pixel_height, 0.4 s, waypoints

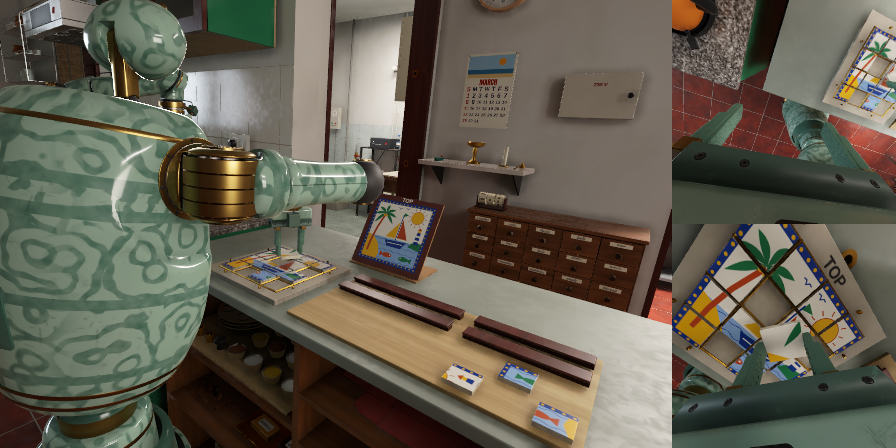R -111 346 996, 0 100 0, 93 0 37, 51. L -454 118 1090, 0 100 0, 85 0 -53, 110. Base. Camera 413, 1 26 97, 100 -6 0

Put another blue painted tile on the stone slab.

R280247059501444500494 L174156295500500500500 B500500500
